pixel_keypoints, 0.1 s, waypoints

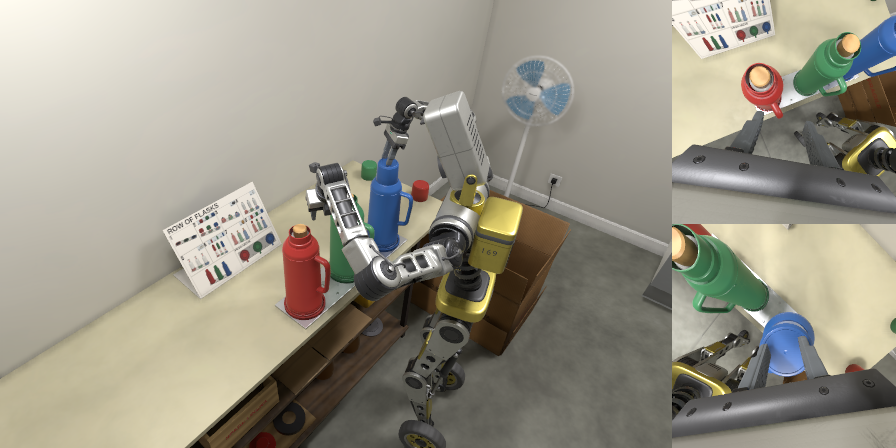R 194 -248 1697, -27 78 56, -23 -62 75, 40. L -35 -29 1323, -10 44 89, 97 -16 19, 55. Base. Camera 2106, 0 -77 -64

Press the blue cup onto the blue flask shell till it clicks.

R560357498555411484545387510 L491454499500481500475487500 B500500500
